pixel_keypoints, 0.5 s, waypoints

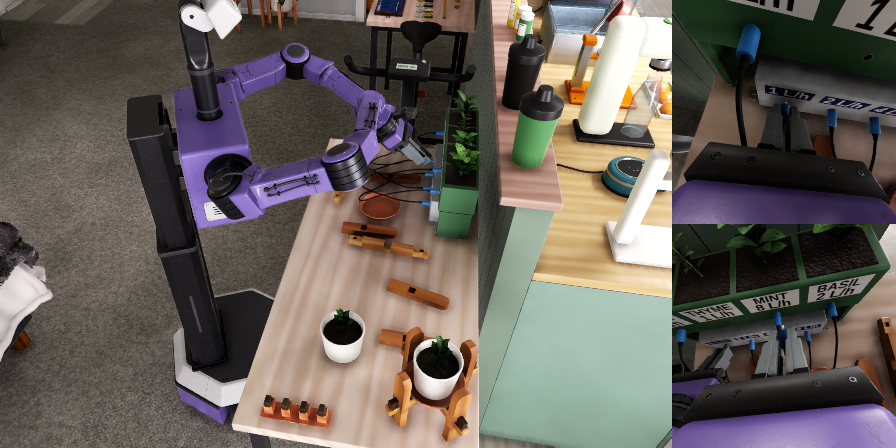R 237 -190 1564, 71 60 38, -18 67 -72, 11. L 289 -213 1760, 72 59 37, -18 67 -72, 11. Base. Camera 1086, -1 -73 -68

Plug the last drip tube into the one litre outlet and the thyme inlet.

R554357499581396497581402502 L568367500594404501595399497 B500500500
